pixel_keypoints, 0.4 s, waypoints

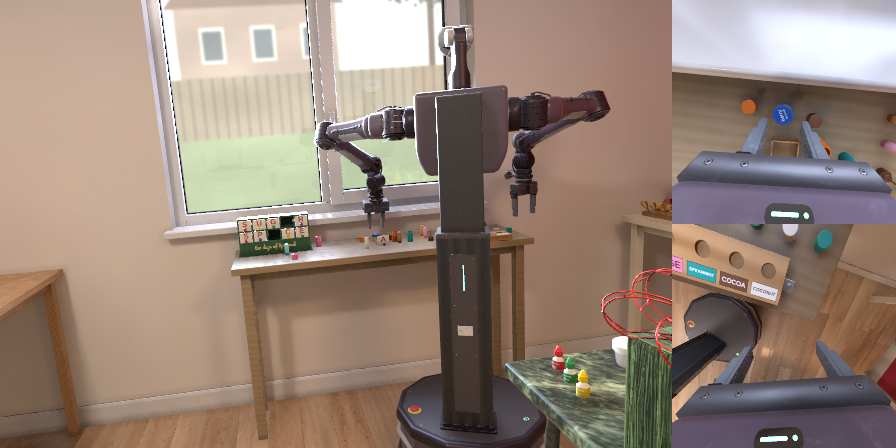R 766 -50 2010, 7 98 18, 87 -15 47, 90. L 180 6 2214, 4 91 42, 99 -10 13, 46. Base. Camera 481, -7 -98 -17

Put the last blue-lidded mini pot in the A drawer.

R685437500 L539476508 B500500500
